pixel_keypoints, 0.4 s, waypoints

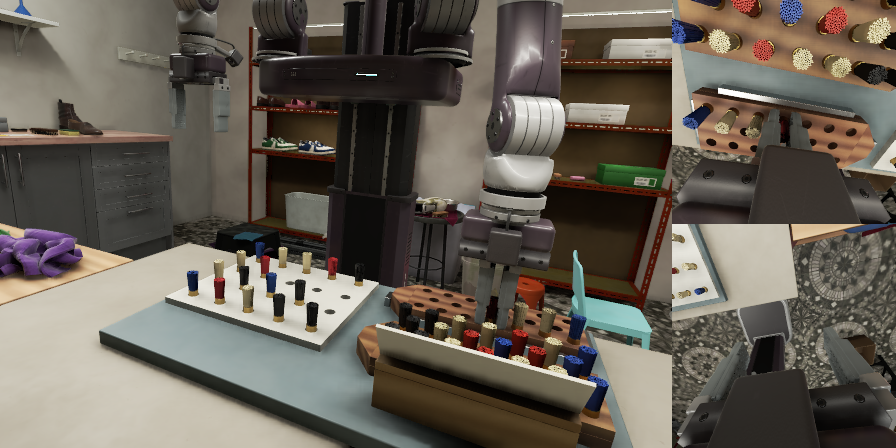R -263 -192 756, -6 97 25, -91 -16 39, 94. L 192 111 485, -6 97 25, -91 -16 38, 13. Base. Camera 270, 6 -97 -25

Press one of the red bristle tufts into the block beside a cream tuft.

R362250498387352498341347498 L671487499633622505675636493 B500500500
